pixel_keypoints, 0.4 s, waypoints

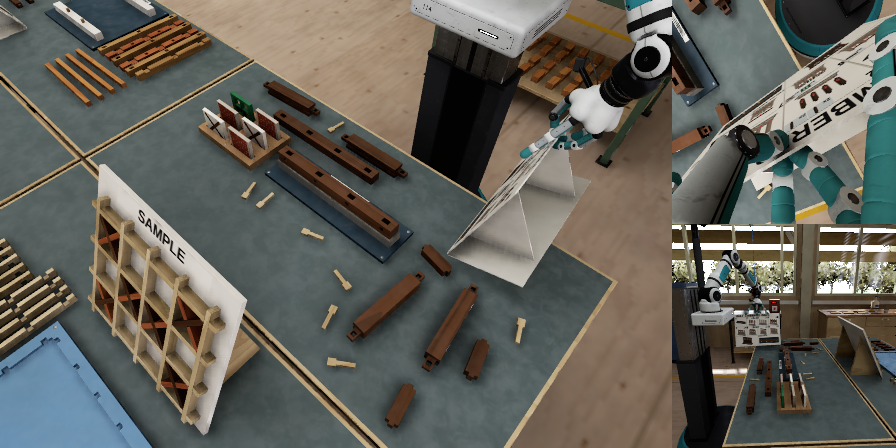R 474 -183 968, -25 38 89, 72 68 -9, 0, tips 0 -7 146, 100 -33 140, 5 6 146, -6 6 147, -100 -33 140. Base. Camera 1007, -1 -59 -81

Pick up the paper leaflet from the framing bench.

R767318500717369493728379495t500519487i500500500m488485487r512483486l500500500
